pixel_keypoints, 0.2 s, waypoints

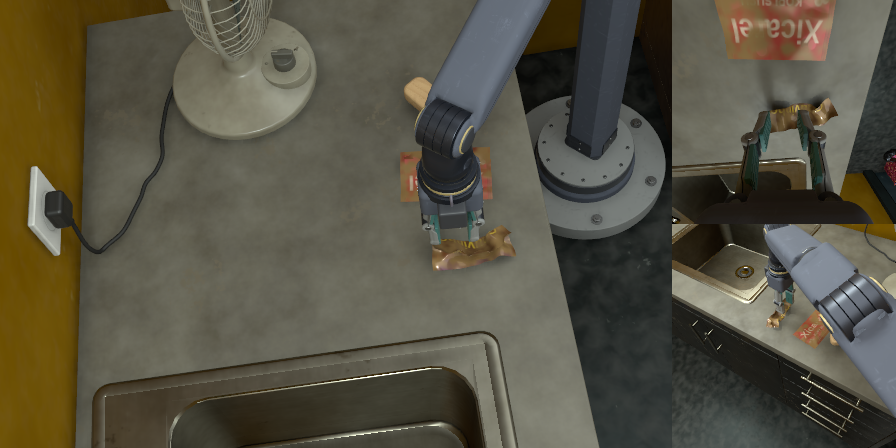R 146 7 1257, 14 46 88, 99 -9 -11, 34. Camera 1171, -14 -46 -88

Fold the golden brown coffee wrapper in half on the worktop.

R612446509
